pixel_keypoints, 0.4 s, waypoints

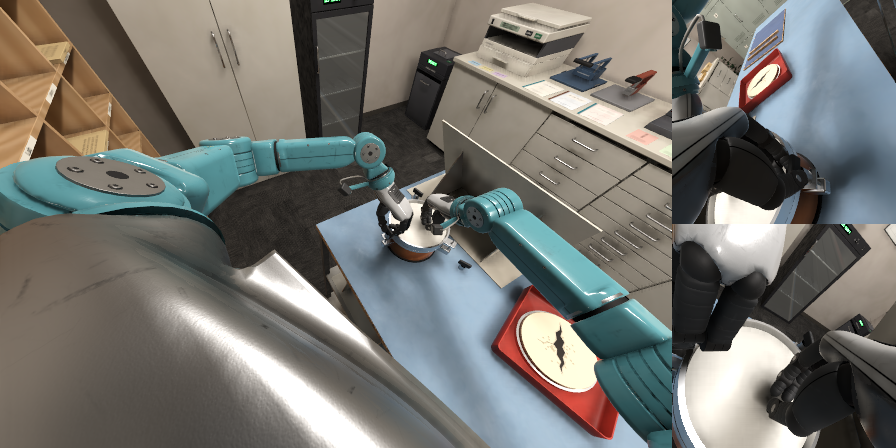R 256 1 626, 0 57 82, -10 -82 56, 4, tips 16 39 122, 21 56 123, 5 61 123. L 143 12 601, 0 57 82, -82 -47 32, 1, tips 24 -39 122, 19 -62 124, 5 -48 119. Base. Camera 614, 0 -57 -82

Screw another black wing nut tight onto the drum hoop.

R605462519591512508588497520t499492502i500506502m500502501 L563460498550503496555506502t497489496i500509497m500501500 B500500500
